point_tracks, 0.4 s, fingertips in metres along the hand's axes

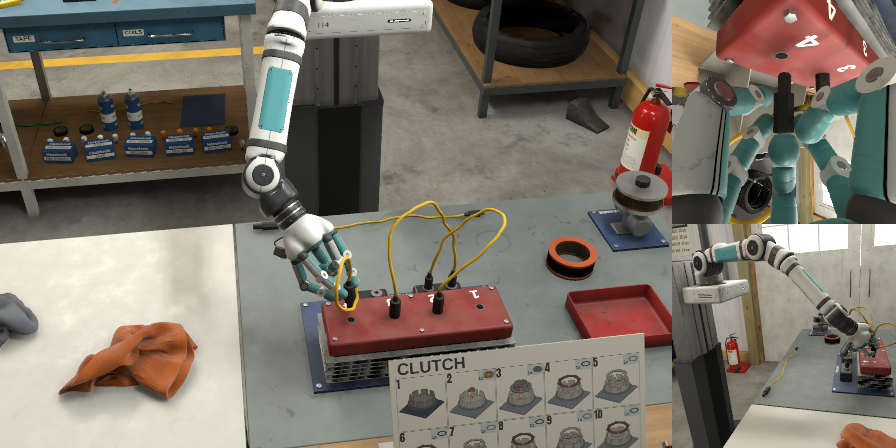R 14 114 1448, 61 79 3, 77 -58 -26, 30, tips 0 -31 147, 26 -8 108, 10 14 152, 12 -17 93, -16 -6 153. Base. Camera 1164, 0 -79 -61
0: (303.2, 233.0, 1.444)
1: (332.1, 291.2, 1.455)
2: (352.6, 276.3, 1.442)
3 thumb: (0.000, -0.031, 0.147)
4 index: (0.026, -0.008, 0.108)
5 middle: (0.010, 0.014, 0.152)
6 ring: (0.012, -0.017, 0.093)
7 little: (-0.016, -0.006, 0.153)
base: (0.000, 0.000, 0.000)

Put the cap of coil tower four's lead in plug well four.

0: (306.9, 238.3, 1.447)
1: (336.1, 295.3, 1.458)
2: (351.1, 285.6, 1.450)
3 thumb: (0.000, -0.032, 0.147)
5 middle: (-0.002, 0.004, 0.146)
7 little: (-0.003, 0.002, 0.146)
